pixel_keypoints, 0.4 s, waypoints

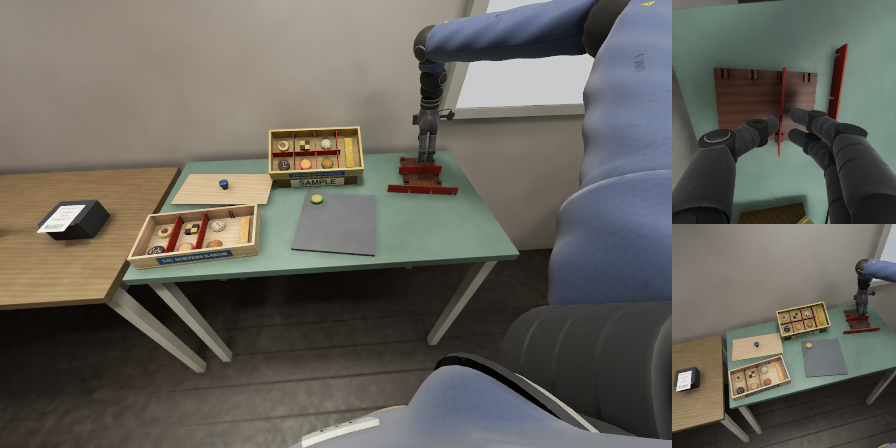R 324 -252 986, 10 74 66, -10 67 -74, 12, tips 0 -18 176, 15 17 178, -15 17 178. Base. Camera 632, 0 -69 -72

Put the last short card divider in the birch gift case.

R587366534582407534583416527t500500500i500500500m500500500
